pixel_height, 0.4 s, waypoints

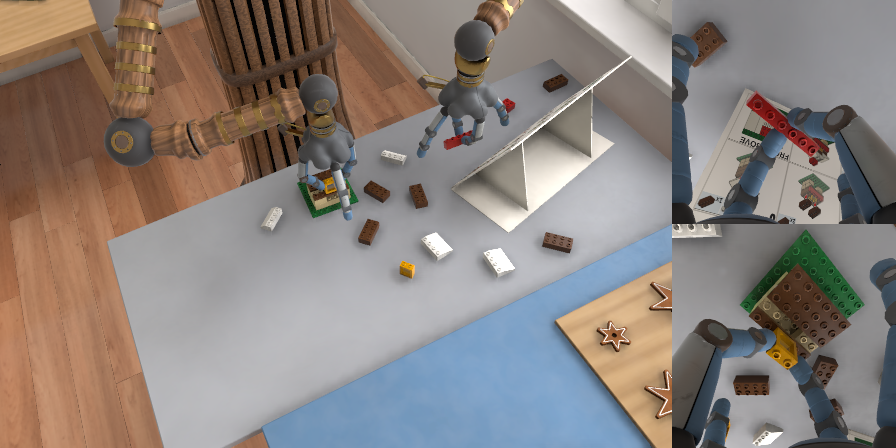R -118 1106 940, -1 100 0, 93 1 36, 26, tips 0 -26 178, 115 0 177, 0 20 178, -116 0 176. L 217 1066 1024, 0 100 0, -38 0 93, 9, tips 0 19 181, 116 0 177, 0 -10 175, -116 0 177. Base. Camera 1197, -8 81 59, 100 9 0

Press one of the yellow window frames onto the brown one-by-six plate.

R330182082500500500485t500509496i500500500m500486493r500500500 L463135131500500500491t500482490i501500499m500520487r500500500 B500500500
